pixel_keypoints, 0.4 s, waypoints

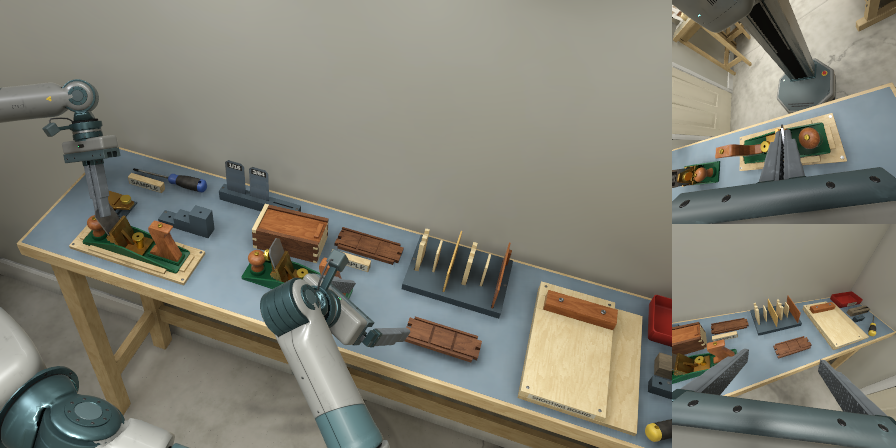R 68 154 1194, 52 12 84, 67 55 -49, 128. L -528 -28 1514, 13 98 16, -87 4 49, 3. Base. Camera 1200, 4 -69 -72

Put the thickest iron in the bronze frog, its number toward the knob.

R502625499509590499566666500 L257402500261480502273480497 B500500500
